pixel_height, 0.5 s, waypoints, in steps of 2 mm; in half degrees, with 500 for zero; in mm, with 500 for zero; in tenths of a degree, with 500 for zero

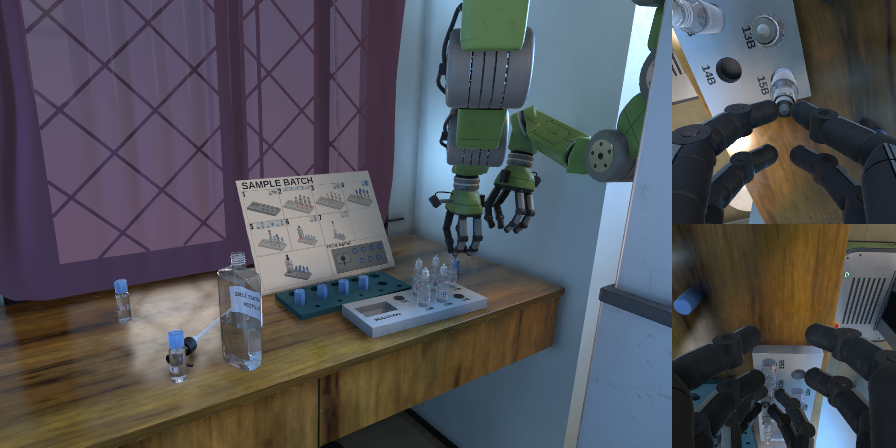R 427 286 1106, -17 98 -11, 53 -1 -85, 30, tips 18 -23 146, 18 23 146, -18 23 147, -18 -23 147. L 308 336 1061, -1 100 1, -23 -1 97, 7, tips 18 12 146, 18 -12 146, -18 -12 146, -18 13 146. Base. Camera 1206, 0 25 97, 100 -1 0

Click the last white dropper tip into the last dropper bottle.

R503224460500500500499t500500500i500500500m500500500r500500500 L459251432500500500493t500487494i500520491m500520491r500481491 B500501500
